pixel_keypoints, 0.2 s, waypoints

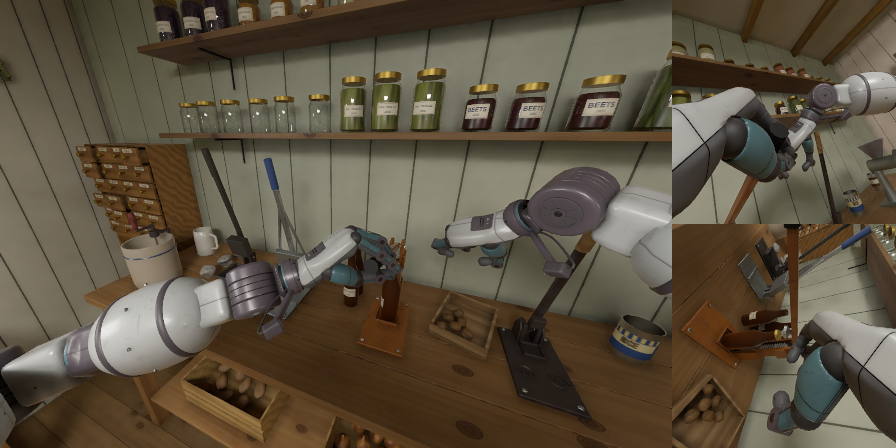R 314 83 564, 32 55 77, -85 -20 50, 31, tips 24 23 135, 24 93 136, 9 54 93. L 101 83 440, 91 31 28, -36 92 14, 0, tips 21 -49 152, 30 -62 154, 6 -61 153. Camera 614, 0 -93 -36

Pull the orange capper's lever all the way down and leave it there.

R634511501640555497614545504t500500500i501500500m500500499 L492572506547599514551587509t501489496i499511496m500501499
